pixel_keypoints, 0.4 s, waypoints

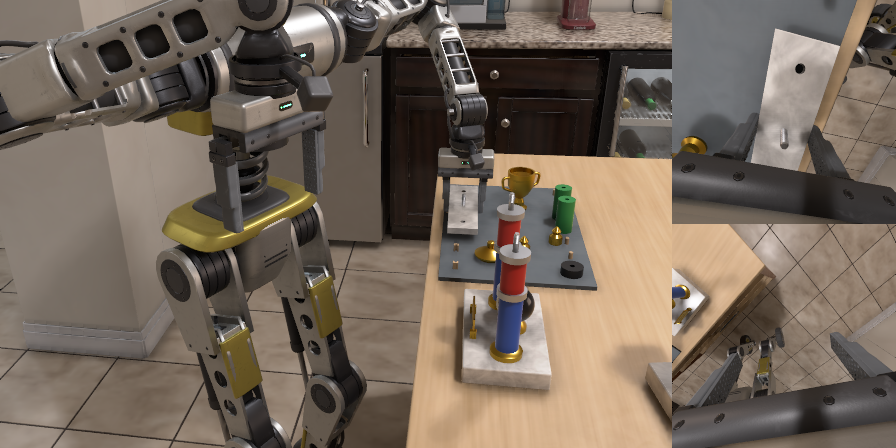R -64 -26 741, 3 90 44, -65 35 -68, 110. L 269 -39 1478, 3 89 45, -98 -5 17, 59. Camera 668, -3 -90 -44

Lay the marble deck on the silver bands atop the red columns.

R431297500 L655383387632470391669474389
